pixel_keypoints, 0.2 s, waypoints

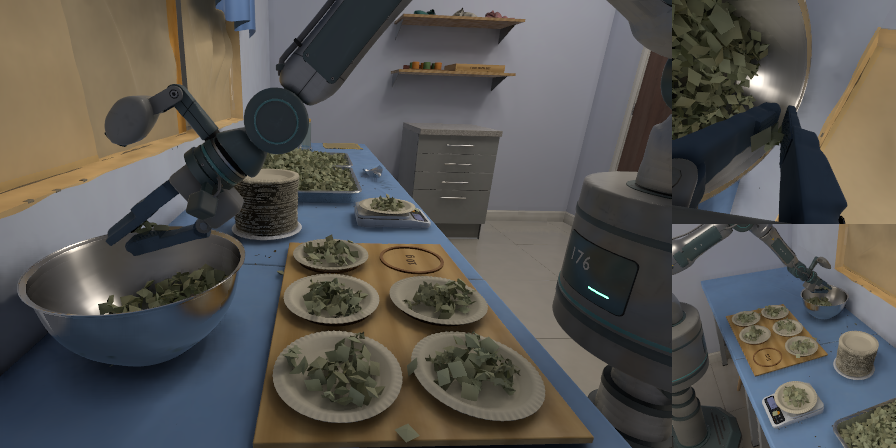R -272 17 481, -81 57 10, -57 -75 -34, 7. Base. Camera 342, 3 -94 -33

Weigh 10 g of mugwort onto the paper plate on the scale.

R355425491292521493273493490 B500500500
